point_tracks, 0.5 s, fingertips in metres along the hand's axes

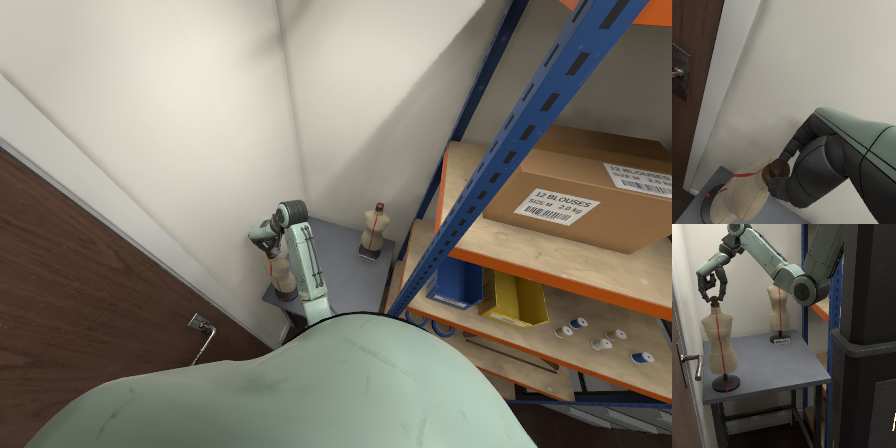R -240 92 807, 0 61 79, -94 -28 21, 14, tips 20 33 149, 20 79 151, 8 54 76, -13 52 68. Base. Head 21 52. Camera 1085, 0 -61 -79
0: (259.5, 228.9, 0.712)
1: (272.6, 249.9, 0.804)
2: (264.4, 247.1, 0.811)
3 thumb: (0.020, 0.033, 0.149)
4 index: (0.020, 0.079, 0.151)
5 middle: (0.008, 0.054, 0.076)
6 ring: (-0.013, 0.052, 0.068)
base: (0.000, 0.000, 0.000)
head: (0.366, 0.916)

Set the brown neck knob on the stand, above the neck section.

0: (259.8, 229.5, 0.714)
1: (273.6, 250.6, 0.805)
2: (263.9, 247.3, 0.813)
3 thumb: (0.015, 0.029, 0.149)
4 index: (0.025, 0.083, 0.151)
5 middle: (0.008, 0.054, 0.079)
6 ring: (-0.013, 0.051, 0.071)
